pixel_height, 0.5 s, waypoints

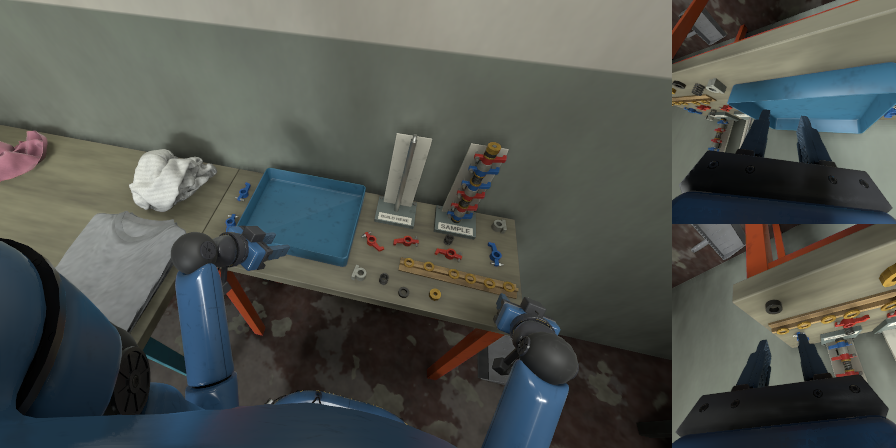R 392 680 255, 30 71 64, -91 0 42, 39. L -141 648 393, 48 71 51, -73 0 68, 39. Base. Camera 757, 0 82 57, 100 0 0

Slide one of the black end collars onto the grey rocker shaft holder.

R511309063500524500500 L359250088500544499500 B500500500
